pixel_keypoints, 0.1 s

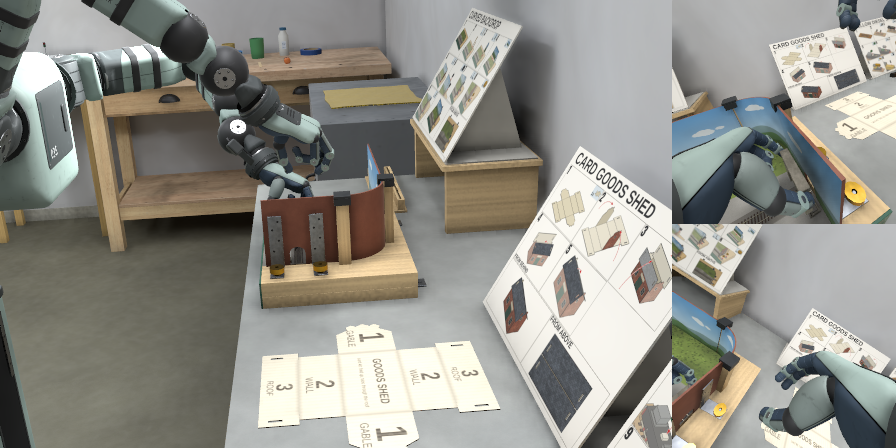R -50 -91 1193, 6 78 63, 100 -4 -6, 34, tips 12 16 104, 20 62 105, 5 63 105, -9 34 56. L -74 -4 1364, 7 97 -25, -100 7 -4, 35, tips 12 -6 104, 12 -70 105, 5 -38 53, -8 -36 47. Base. Camera 590, -5 -94 -35

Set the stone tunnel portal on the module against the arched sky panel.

R460311501451412500482411501t500500500i500500500m500500500r500500500 L456407497448503498470501497t500488499i501513499m500500501r500500500 B500500500
